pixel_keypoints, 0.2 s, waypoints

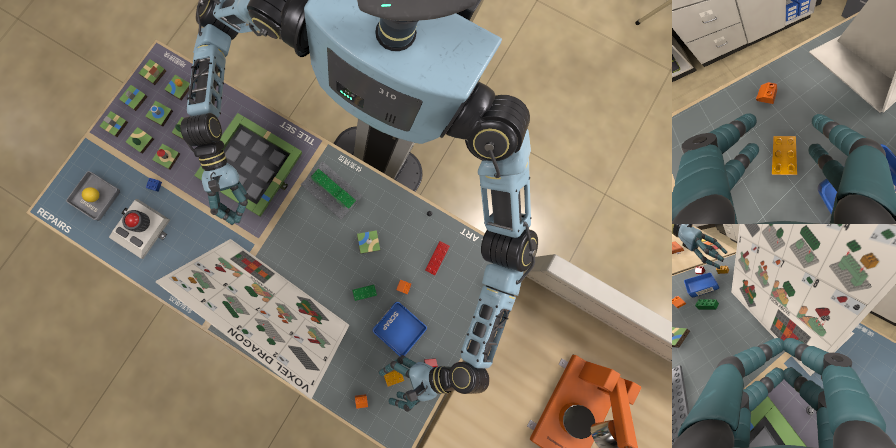R -254 -21 966, 21 86 46, -97 26 -3, 0, tips 19 -7 130, 19 6 131, -19 6 130, -19 -7 130. L 147 415 1004, -68 33 66, -32 -94 14, 57, tips 19 36 131, 19 -37 131, -19 -37 131, -19 36 131. Base. Camera 1115, -1 -15 -99

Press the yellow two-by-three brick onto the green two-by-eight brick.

R382420500404484500394488500t500501499i500496499m500496499r500503499 L592730516551714515559752516t500496500i500505500m500505500r500495500 B499500500
